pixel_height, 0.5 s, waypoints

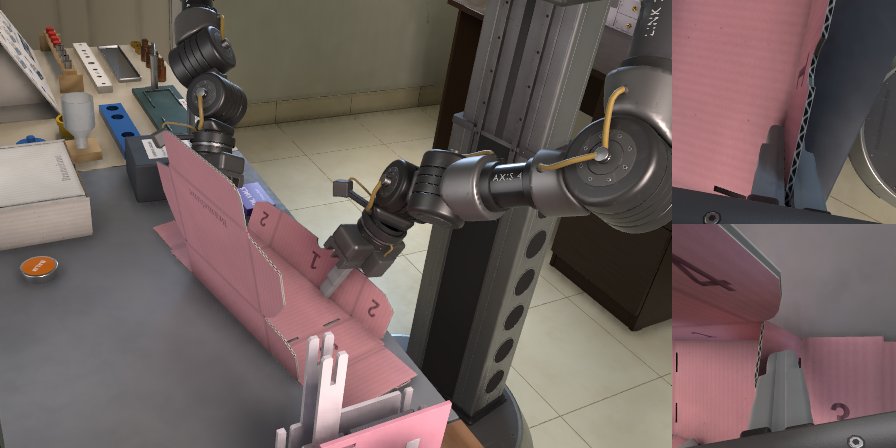R -145 607 911, -2 80 -60, -72 41 56, 0. L 58 651 860, -44 89 8, 74 31 60, 3. Base. Camera 668, 5 53 85, 99 -10 0

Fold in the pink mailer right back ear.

R213263044500500500501 L330288014500499500497 B500500500
